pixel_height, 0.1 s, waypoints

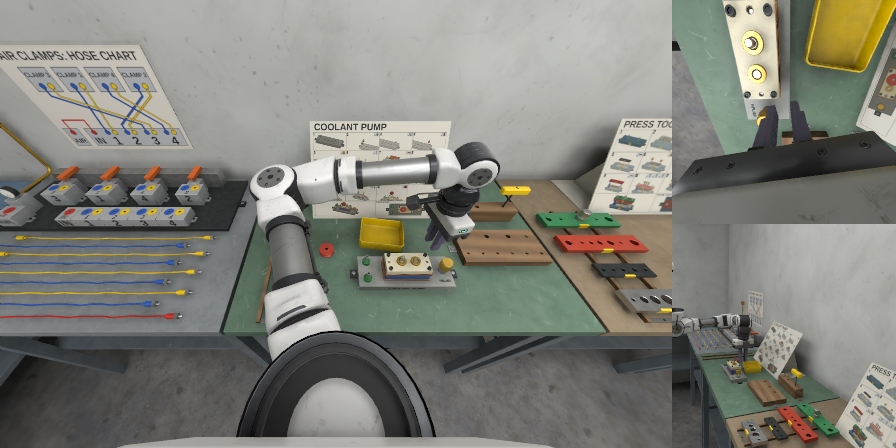R 245 456 342, 0 100 -1, -21 1 98, 19. Base. Head 0 49. Camera 562, 0 75 66, 100 0 0

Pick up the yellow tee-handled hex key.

R451207149500445500500 B500499500 E499499
